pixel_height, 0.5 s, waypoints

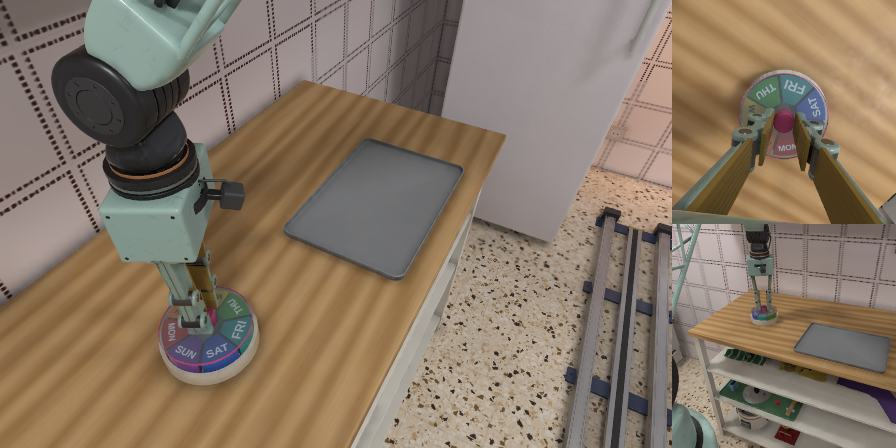R -184 526 374, 0 100 0, 0 0 -100, 29. Camera 611, 1 69 72, 100 -1 0

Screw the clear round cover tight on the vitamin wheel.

R201309085500500500510
